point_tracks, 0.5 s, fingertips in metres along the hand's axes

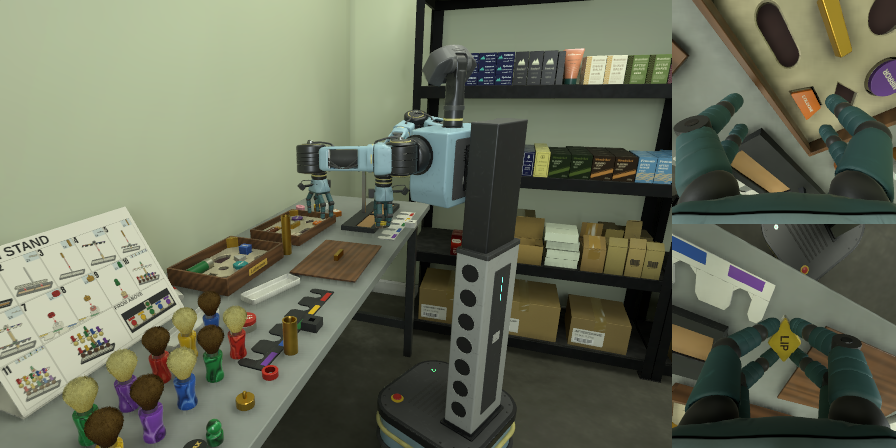R 168 -8 1596, 1 95 30, 7 30 -95, 8, tips 19 -11 131, 19 13 131, -19 13 131, -19 -13 131. L -62 -47 1728, 2 95 30, -55 -24 80, 81, tips 19 49 131, 19 -49 131, -19 -49 131, -19 49 131. Base. Camera 553, -1 -95 -30
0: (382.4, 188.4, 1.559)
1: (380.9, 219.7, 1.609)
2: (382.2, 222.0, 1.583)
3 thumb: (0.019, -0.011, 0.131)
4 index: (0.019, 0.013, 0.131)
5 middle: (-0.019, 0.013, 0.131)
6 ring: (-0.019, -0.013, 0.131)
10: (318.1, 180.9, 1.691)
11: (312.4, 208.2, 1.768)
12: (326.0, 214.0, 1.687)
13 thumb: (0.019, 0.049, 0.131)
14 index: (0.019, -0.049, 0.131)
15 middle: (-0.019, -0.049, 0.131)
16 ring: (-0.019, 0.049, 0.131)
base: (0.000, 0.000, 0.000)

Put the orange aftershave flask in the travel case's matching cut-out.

0: (381.8, 188.3, 1.565)
1: (380.6, 219.9, 1.611)
2: (381.5, 221.5, 1.592)
3 thumb: (0.018, -0.002, 0.127)
4 index: (0.020, -0.003, 0.123)
5 middle: (-0.018, -0.002, 0.124)
6 ring: (-0.018, 0.002, 0.124)
10: (317.8, 181.1, 1.698)
11: (312.1, 208.5, 1.774)
12: (325.7, 214.1, 1.693)
15 middle: (-0.019, -0.050, 0.131)
16 ring: (-0.019, 0.050, 0.131)
base: (0.090, -0.050, 0.002)
